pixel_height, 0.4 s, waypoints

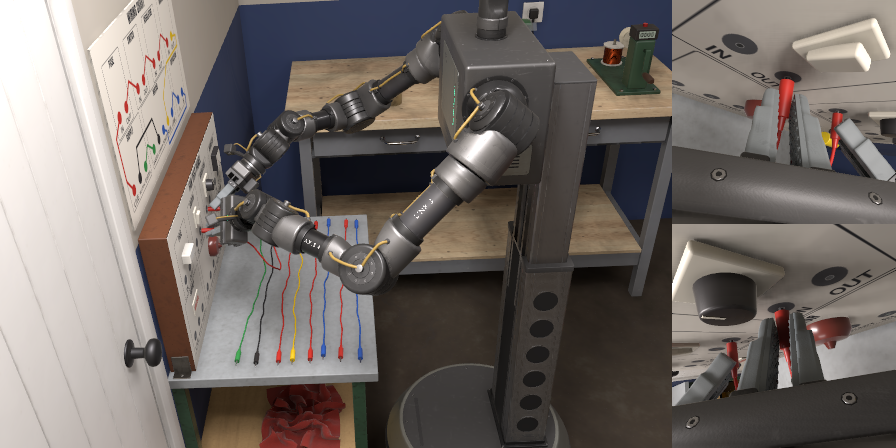R -353 905 1509, -69 53 -49, 0 68 73, 11. L -347 905 1396, -69 53 48, 0 -67 74, 11. Base. Camera 1128, -3 54 84, 100 5 0

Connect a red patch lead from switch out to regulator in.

R210205221499501501489 L206229220501499501489 B500500500
